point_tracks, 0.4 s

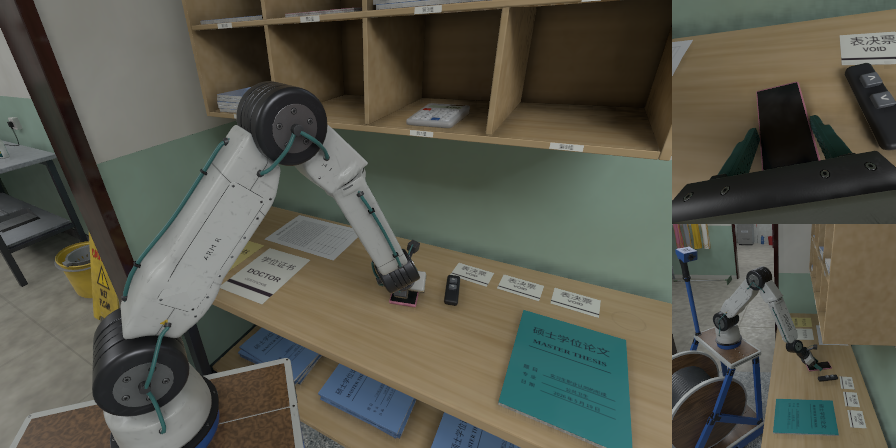R 196 170 1032, 27 29 92, 95 10 -31, 71. Camera 1468, -6 -88 -48
0: (400.9, 277.2, 0.922)
1: (389.2, 281.4, 1.046)
2: (422.1, 286.4, 1.018)

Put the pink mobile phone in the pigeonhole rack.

0: (401.3, 273.0, 0.912)
1: (391.2, 278.0, 1.034)
2: (420.8, 282.4, 1.009)
